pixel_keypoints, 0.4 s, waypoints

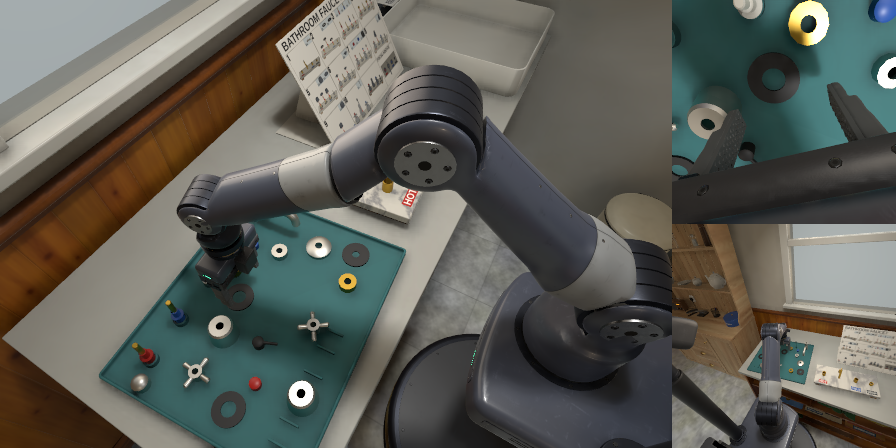R -179 105 770, 1 59 80, 41 -74 54, 78. Base. Camera 749, -2 -59 -81

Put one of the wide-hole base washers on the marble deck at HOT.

R384539520376612530421571505 B500500501
